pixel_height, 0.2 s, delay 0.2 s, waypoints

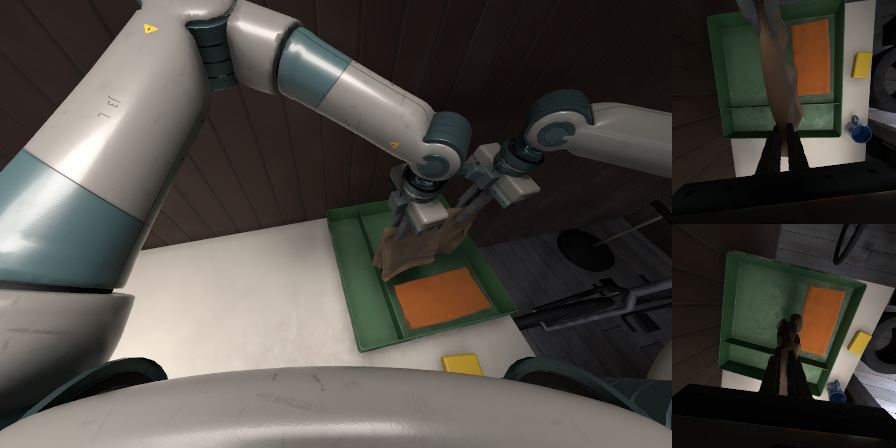R 311 449 348, -10 99 8, 30 10 -95, 10. L 148 448 293, 3 99 12, 30 10 -95, 11. Base. Head 0 54. Camera 814, 0 82 58, 100 0 0

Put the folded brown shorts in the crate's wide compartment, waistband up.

R459213368500500500497 L397231368500500500496 B542449436
